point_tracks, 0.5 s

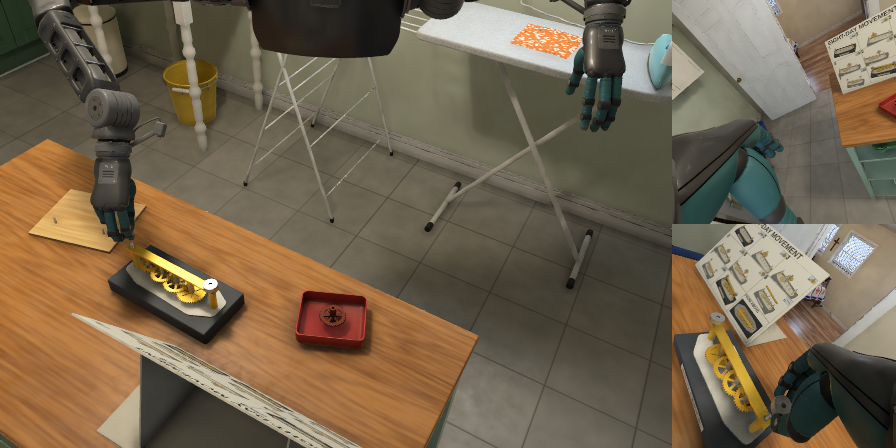R -398 8 1102, -3 74 67, 0 67 -74, 18, tips 14 31 124, 24 64 125, 6 64 125, -10 43 56. L 434 -211 1026, -3 73 68, 3 -68 73, 96, tips 15 12 123, 21 -106 124, 4 -106 125, -13 -107 122. Base. Camera 906, 3 -73 -68
0: (112.8, 177.1, 1.021)
1: (129.7, 220.3, 1.116)
2: (124.3, 233.7, 1.088)
3: (0.014, 0.031, 0.124)
4: (0.024, 0.064, 0.125)
5: (0.006, 0.064, 0.125)
6: (-0.010, 0.043, 0.056)
10: (602.0, 40.8, 0.944)
11: (569.9, 88.1, 1.068)
12: (588.0, 122.5, 0.983)
13: (0.015, 0.012, 0.123)
14: (0.021, -0.106, 0.124)
15: (0.004, -0.106, 0.125)
16: (-0.013, -0.107, 0.122)
base: (0.000, 0.000, 0.000)

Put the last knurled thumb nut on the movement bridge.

0: (115.6, 188.1, 1.039)
1: (131.0, 232.3, 1.128)
2: (127.8, 240.5, 1.110)
3: (0.017, 0.048, 0.118)
4: (0.023, 0.055, 0.123)
5: (0.005, 0.056, 0.122)
